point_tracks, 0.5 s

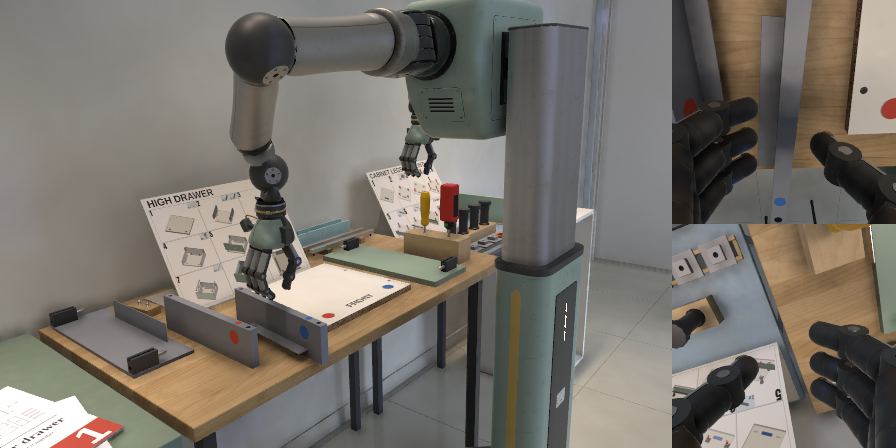R 267 -170 1806, 2 97 24, -83 15 -54, 36, tips 0 -27 145, 23 26 146, 0 26 146, -23 26 146. L -124 127 1162, 3 97 25, 74 -19 64, 37, tips 0 28 145, 23 -26 147, 0 -26 147, -23 -26 147. Base. Camera 521, -4 -97 -24
0: (419.2, 131.5, 1.777)
1: (425.3, 168.6, 1.821)
2: (412.2, 170.4, 1.791)
3: (0.000, -0.027, 0.145)
4: (0.023, 0.026, 0.146)
5: (0.000, 0.026, 0.146)
6: (-0.023, 0.026, 0.146)
10: (271.1, 228.2, 1.133)
11: (285.4, 281.3, 1.181)
12: (263.0, 288.4, 1.144)
13: (0.000, 0.028, 0.145)
14: (0.023, -0.026, 0.147)
15: (0.000, -0.026, 0.147)
16: (-0.023, -0.026, 0.147)
base: (0.000, 0.000, 0.000)

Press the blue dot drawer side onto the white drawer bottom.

0: (419.0, 131.6, 1.778)
1: (425.1, 168.7, 1.822)
2: (411.8, 170.5, 1.792)
10: (273.5, 254.7, 1.145)
11: (288.0, 306.2, 1.192)
12: (265.9, 314.1, 1.156)
